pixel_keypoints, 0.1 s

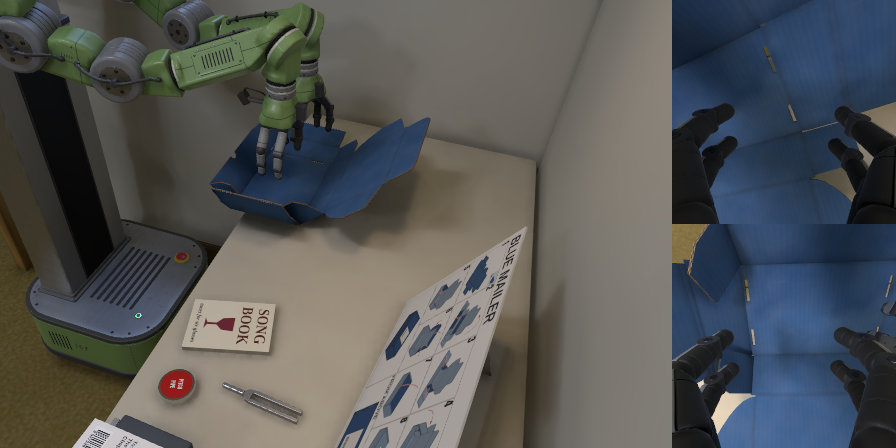R -118 -142 1169, -7 75 66, 29 -62 73, 95, tips 19 -55 147, 18 56 147, -18 56 147, -18 -56 146. L -68 -218 1317, 0 80 60, 63 -46 62, 95, tips 18 56 146, 18 -55 147, -18 -56 147, -18 55 147. Base. Camera 802, 6 -74 -67

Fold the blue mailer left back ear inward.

R449336521440430523457389518t500500500i500500500m500500500r500500501 L473276525496342511452358525t500500500i500500500m500500500r500500500 B500500500
